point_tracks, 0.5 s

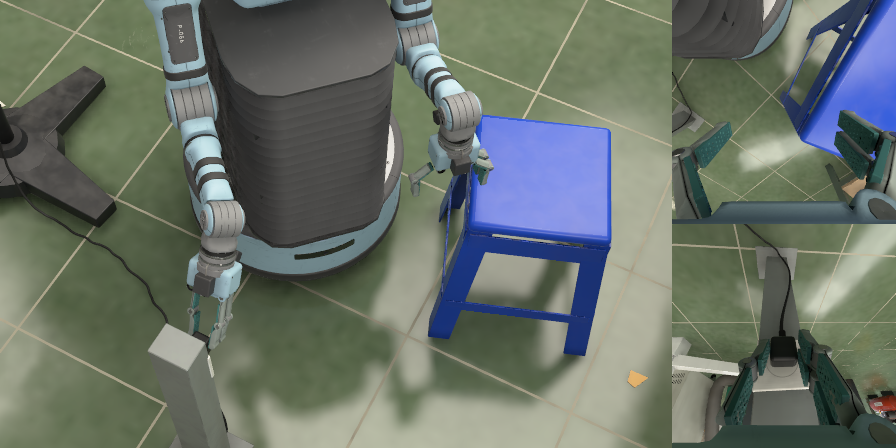R -235 193 1880, -18 87 46, 91 32 -26, 35. L 214 -76 2000, -1 52 86, 95 -25 16, 120. Camera 2172, 1 -52 -86
0: (213.4, 273.2, 1.825)
1: (191.6, 324.2, 1.887)
2: (218.5, 334.9, 1.873)
10: (452.8, 147.3, 1.897)
11: (480.1, 174.6, 2.011)
12: (412.0, 192.5, 1.989)

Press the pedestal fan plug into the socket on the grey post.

0: (212.5, 276.4, 1.822)
1: (192.8, 328.3, 1.882)
2: (212.9, 336.7, 1.872)
10: (452.7, 147.4, 1.897)
11: (480.1, 174.7, 2.011)
12: (412.0, 192.6, 1.989)
